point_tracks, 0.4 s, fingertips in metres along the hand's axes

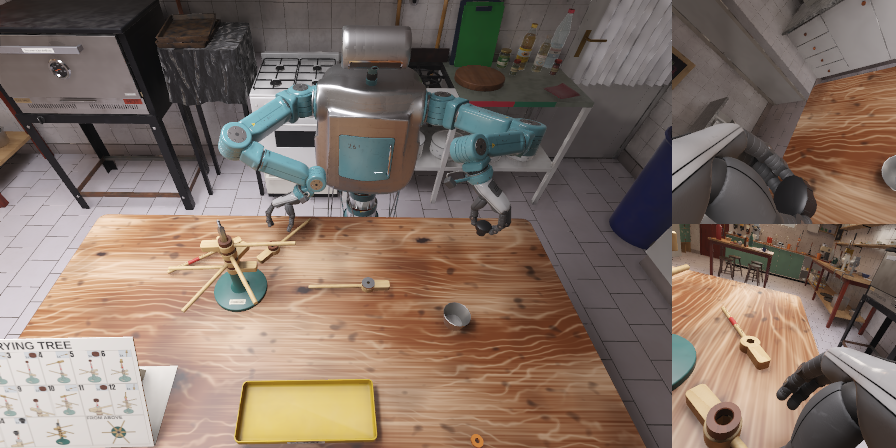R -200 6 1244, -17 91 37, -93 -27 24, 56, tips 15 11 124, 21 82 126, 4 82 125. L 400 4 945, 0 69 72, -81 -43 40, 33, tips 15 -22 125, 21 -71 126, 4 -69 125. Base. Camera 979, 0 -69 -73
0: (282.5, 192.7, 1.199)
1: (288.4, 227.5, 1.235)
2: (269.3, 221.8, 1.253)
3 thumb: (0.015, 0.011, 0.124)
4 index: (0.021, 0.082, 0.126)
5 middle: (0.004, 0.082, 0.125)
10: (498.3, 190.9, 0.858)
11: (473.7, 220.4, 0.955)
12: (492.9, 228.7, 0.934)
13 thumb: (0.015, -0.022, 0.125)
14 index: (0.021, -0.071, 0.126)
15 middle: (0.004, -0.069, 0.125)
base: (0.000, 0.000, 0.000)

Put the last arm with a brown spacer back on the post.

0: (283.6, 193.1, 1.205)
1: (289.2, 227.9, 1.240)
2: (270.3, 221.9, 1.259)
10: (498.3, 190.7, 0.858)
11: (476.5, 221.4, 0.952)
12: (490.1, 227.3, 0.937)
13 thumb: (0.017, -0.042, 0.120)
14 index: (0.020, -0.056, 0.121)
15 middle: (0.004, -0.064, 0.124)
